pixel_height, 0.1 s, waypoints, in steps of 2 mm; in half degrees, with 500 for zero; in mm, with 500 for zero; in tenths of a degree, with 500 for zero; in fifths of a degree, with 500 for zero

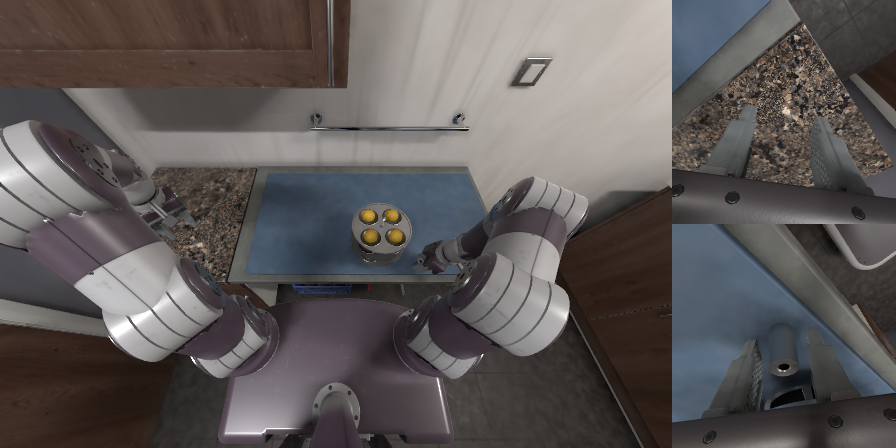R 297 746 313, -28 94 19, -55 1 -84, 42. L -426 522 322, -5 100 7, -75 0 -67, 50. Base. Head 0 57. Camera 1656, 0 84 54, 100 0 0

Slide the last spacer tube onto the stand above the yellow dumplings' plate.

R419262455500500501464 L180226567 B500500500 E501500
